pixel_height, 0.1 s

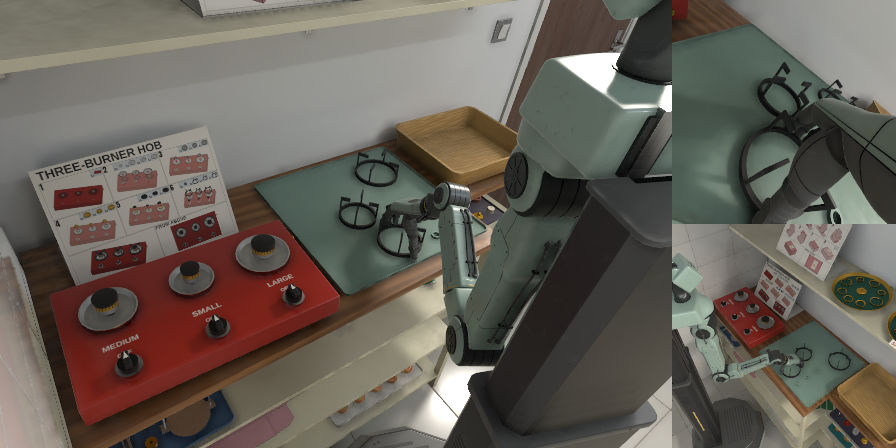R 258 889 989, 0 100 1, -49 -1 87, 115, tips 19 -18 146, 27 128 148, 5 128 149, -16 123 146. Base. Camera 909, 6 65 76, 100 -9 0

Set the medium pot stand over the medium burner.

R398237020500500500494t500517504i500492502m500497501r500500500
